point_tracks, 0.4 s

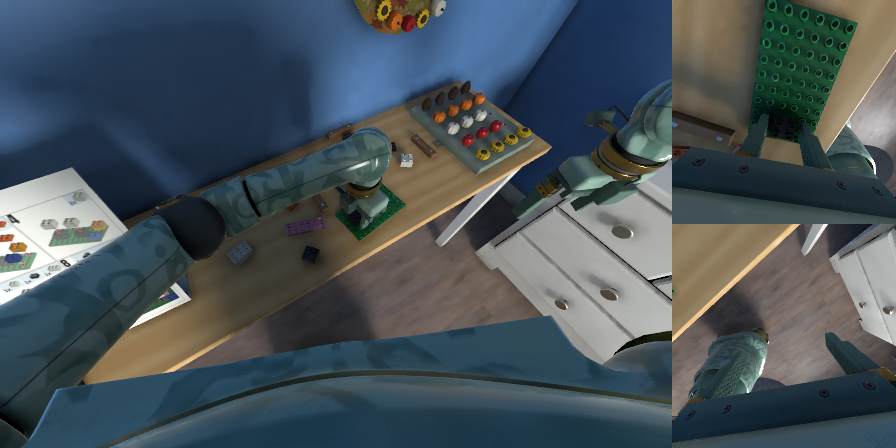R 408 -32 460, 0 47 88, 99 -12 6, 110. L 51 -19 583, 0 46 89, 63 69 -35, 42. Base. Camera 530, 0 -47 -88
0: (613.6, 162.8, 0.354)
1: (517.4, 210.3, 0.456)
2: (581.5, 202.4, 0.464)
10: (360.8, 185.3, 0.477)
11: (364.7, 223.9, 0.572)
12: (347.7, 206.6, 0.594)
base: (0.000, 0.000, 0.000)

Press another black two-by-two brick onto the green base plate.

0: (613.6, 162.9, 0.354)
1: (517.4, 210.4, 0.456)
2: (581.6, 202.4, 0.464)
10: (360.8, 182.2, 0.468)
11: (364.7, 221.9, 0.564)
12: (347.5, 204.5, 0.586)
